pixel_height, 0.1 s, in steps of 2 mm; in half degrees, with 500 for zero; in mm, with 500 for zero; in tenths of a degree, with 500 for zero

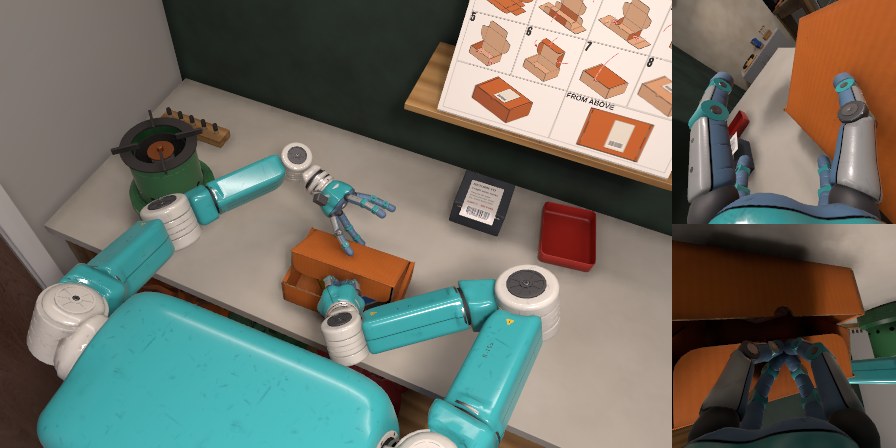R 17 972 577, -4 60 80, -58 -66 47, 5, tips 0 -9 123, 9 0 123, 0 9 123, -7 0 122. L 83 956 711, 74 29 -60, -63 1 -78, 126, tips 0 72 124, 73 0 123, 0 -73 123, -73 0 123. Base. Camera 1945, 1 80 60, 100 -1 0

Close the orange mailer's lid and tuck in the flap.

R337291481500500500499i499500500m500499500r497500501 L369231492509502499500t500501499i500500500m500500500r500500500 B500500500
